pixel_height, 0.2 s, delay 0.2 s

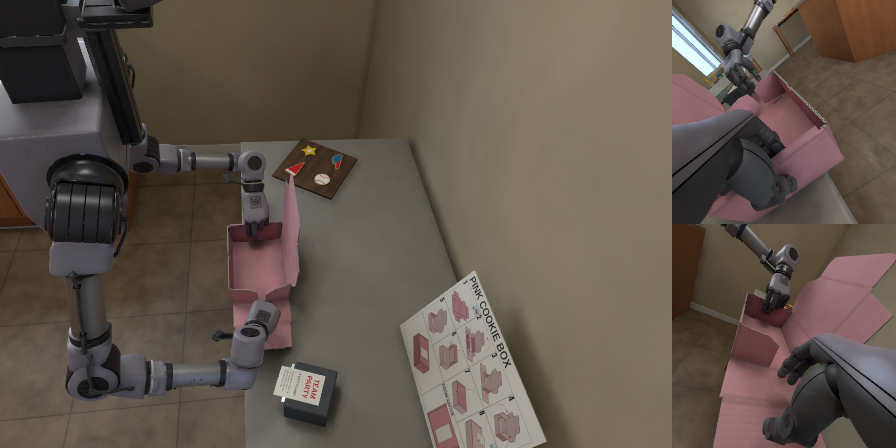R -116 1185 643, -7 97 24, 25 -22 94, 52, tips 15 14 124, 23 80 125, 5 80 125, -11 40 66, -27 38 60. L -168 1208 973, 2 100 -8, -14 8 99, 4, tips 14 -33 123, 21 -53 122, 5 -53 121, -12 -44 55, -28 -40 51. Base. Camera 1252, 6 76 65, 100 -8 0

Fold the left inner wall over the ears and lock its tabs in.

R260322034479481483499t500500500i500500500m500501500r500500500l500500501 L251233038499499501496t506461479i499510495m500509496r500500501l500500500 B500500500
